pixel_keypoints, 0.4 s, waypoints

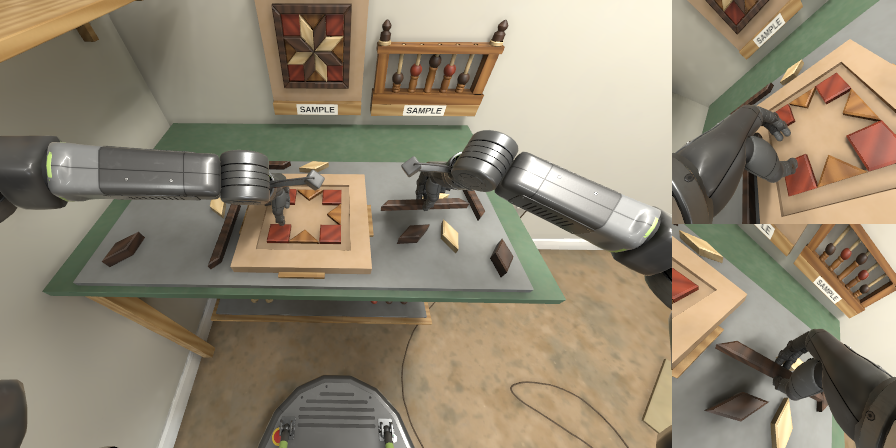R 211 -55 604, 0 62 78, 2 -78 62, 15, tips 15 31 124, 24 61 126, 7 62 125, -10 40 61, -21 40 55. L -126 -28 593, 1 62 78, 8 78 -62, 36, tips 15 -21 124, 24 -72 125, 6 -73 125, -10 -41 65, -22 -40 59. Base. Head 1 47. Camera 517, 0 -62 -78

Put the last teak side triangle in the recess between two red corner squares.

R557418456549485470548475456t501511497i499494498m500496498r500501497l500501498 L400385596415456587414437575t500500500i500500500m500500500r500501501l500501501 B500500500
